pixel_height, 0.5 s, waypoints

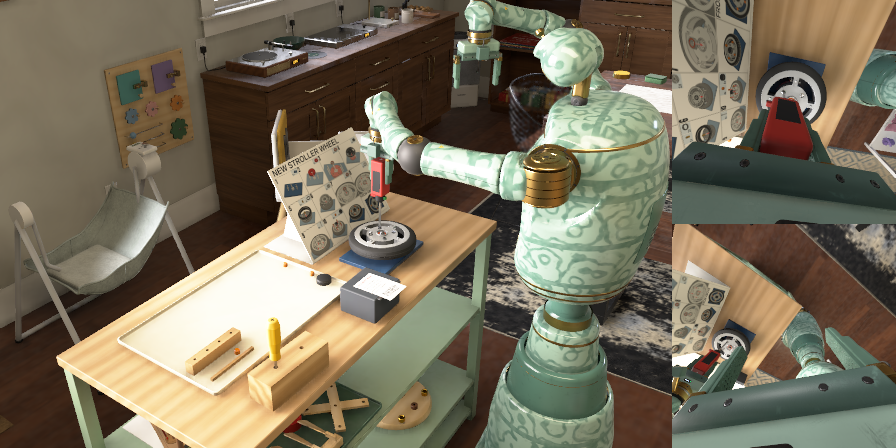R 397 600 1978, 0 100 0, 98 0 20, 110. L 104 816 1794, -1 100 0, 79 0 -62, 42. Base. Camera 1050, -1 47 88, 100 3 0

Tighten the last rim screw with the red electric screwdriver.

R475081449500500500500 L380177230501487500490 B500500500
